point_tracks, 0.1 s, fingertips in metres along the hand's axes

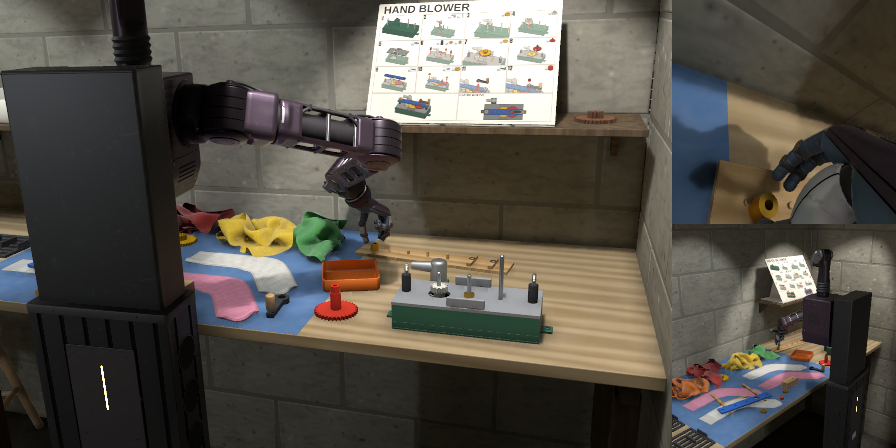R 95 33 1717, 3 96 29, 85 -18 50, 32, tips 13 17 104, 20 62 105, 5 61 105, -8 34 55, -18 33 50. Base. Camera 579, -4 -96 -29
0: (372.4, 189.5, 1.682)
1: (364.5, 238.2, 1.704)
2: (381.7, 234.2, 1.730)
3 thumb: (0.013, 0.017, 0.104)
4 index: (0.020, 0.062, 0.105)
5 middle: (0.005, 0.061, 0.105)
6 ring: (-0.008, 0.034, 0.055)
7 little: (-0.018, 0.033, 0.050)
base: (0.000, 0.000, 0.000)

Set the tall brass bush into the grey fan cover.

0: (372.8, 194.8, 1.684)
1: (365.0, 243.4, 1.706)
2: (382.1, 239.3, 1.732)
6 ring: (-0.008, 0.034, 0.054)
7 little: (-0.017, 0.033, 0.050)
